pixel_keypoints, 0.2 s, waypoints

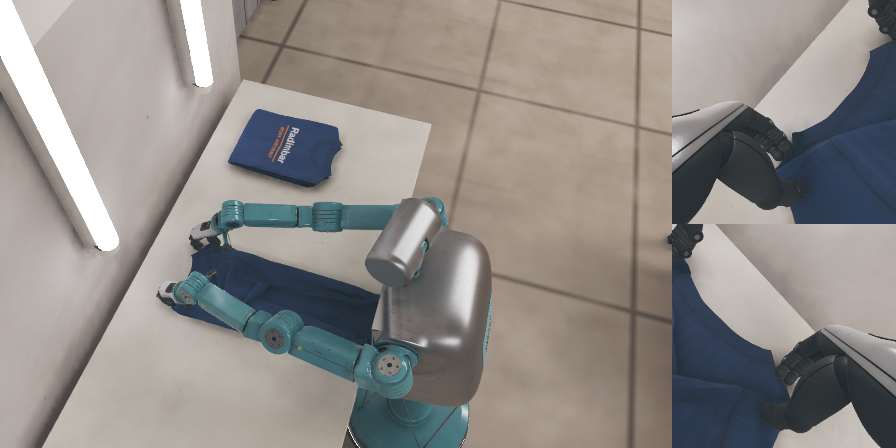R -410 77 1998, -1 57 82, -98 -17 10, 36, tips 14 21 124, 21 73 126, 4 72 125. L -475 238 1885, -1 57 82, 91 34 -23, 36, tips 14 -22 124, 21 -72 126, 4 -72 125. Base. Camera 1726, 4 -56 -83

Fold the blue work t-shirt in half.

R366504503379538503365534502t501504500i500494500m500495500 L334588502349621503337613502t501497501i500506500m500504500 B500500500
